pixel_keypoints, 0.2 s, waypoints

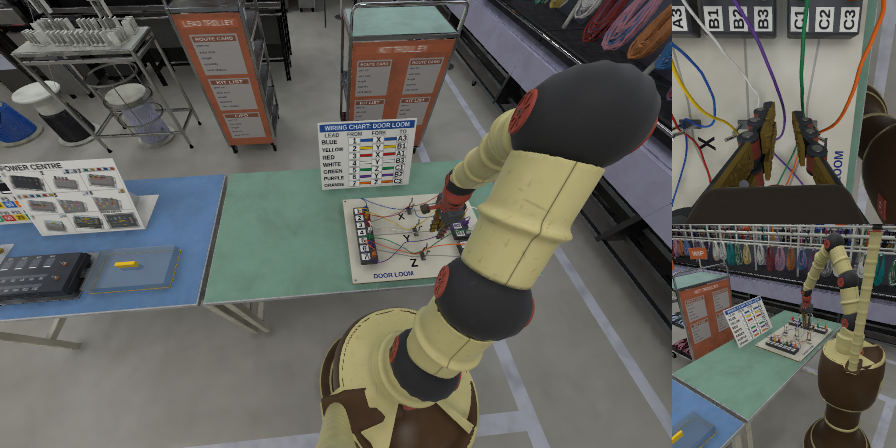R 378 28 896, 12 52 84, 13 83 -54, 20. Base. Head -13 57. Camera 895, 0 -54 -84

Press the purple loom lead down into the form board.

R604490527596508524599522525 B500500500 E499500
